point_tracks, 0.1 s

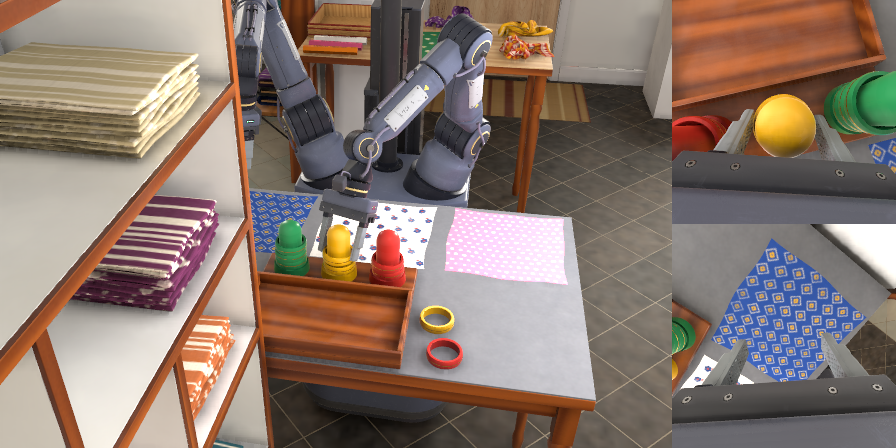R -225 -158 1629, -11 87 49, -47 -48 74, 84. L 5 56 1491, -22 97 11, -87 -25 42, 67. Base. Camera 940, -2 -84 -55
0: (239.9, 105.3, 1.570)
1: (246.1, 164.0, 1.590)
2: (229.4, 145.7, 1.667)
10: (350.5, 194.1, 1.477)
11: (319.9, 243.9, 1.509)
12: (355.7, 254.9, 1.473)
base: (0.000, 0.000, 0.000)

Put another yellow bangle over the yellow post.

10: (350.5, 195.1, 1.479)
11: (321.9, 245.5, 1.509)
12: (353.5, 255.2, 1.476)
